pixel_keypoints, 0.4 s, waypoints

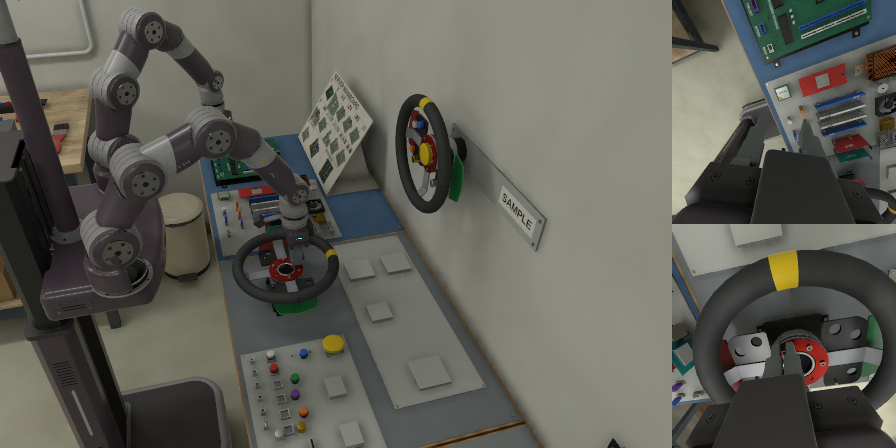R -106 92 1488, -2 78 62, 29 60 -75, 7. L -367 -239 1754, -1 79 61, 97 16 -18, 46. Base. Camera 1951, 2 -79 -61

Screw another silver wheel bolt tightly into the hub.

R458497500461547497456553503 L378332500392387500373382500 B500500500
